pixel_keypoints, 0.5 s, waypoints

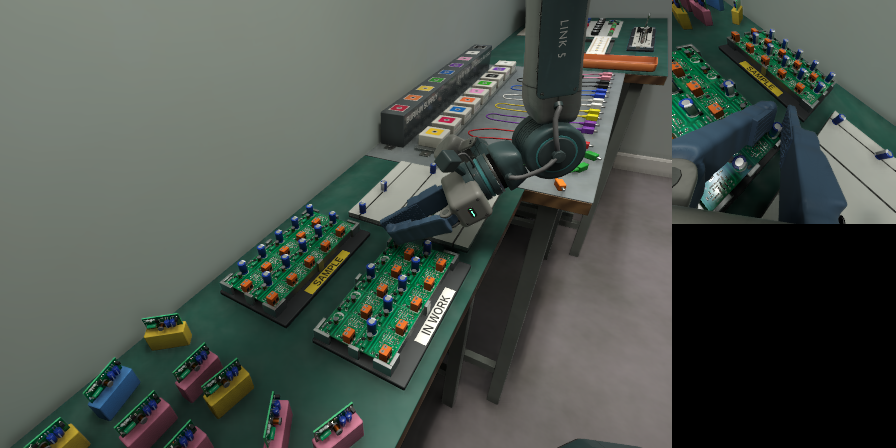R 90 5 623, -80 46 39, 4 -61 79, 11. Base. Camera 424, -9 -80 -59

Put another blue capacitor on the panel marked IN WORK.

R623453500555511509554499495 B500500500
